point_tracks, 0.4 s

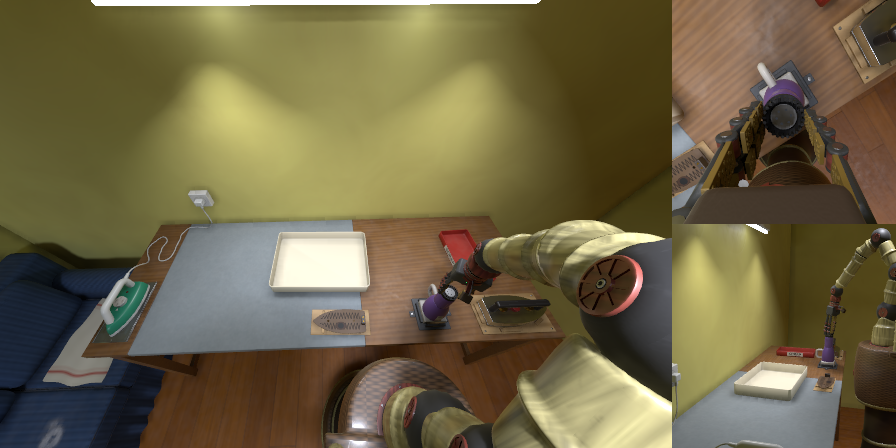R 395 227 762, 7 55 83, 87 38 -32, 48. Base. Camera 968, 0 -64 -77
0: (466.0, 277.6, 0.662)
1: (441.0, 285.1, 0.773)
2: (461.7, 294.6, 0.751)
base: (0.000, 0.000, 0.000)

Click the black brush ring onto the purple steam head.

0: (465.6, 277.8, 0.663)
1: (442.3, 286.0, 0.773)
2: (459.9, 294.0, 0.754)
